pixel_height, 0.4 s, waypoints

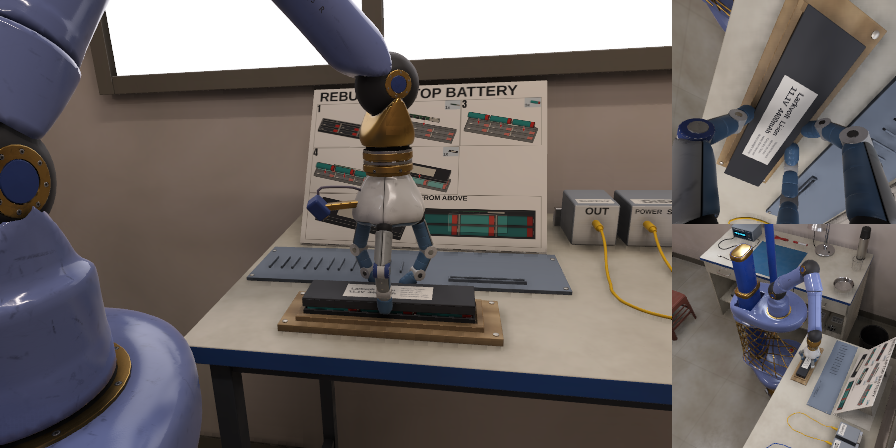R 54 283 597, -1 100 -6, 23 6 97, 49, tips 0 -45 147, 16 20 142, -16 21 142. Base. Camera 315, -2 31 95, 100 5 0

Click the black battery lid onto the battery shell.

R389293023500500500485t500520496i497491498m502490498 B500500500
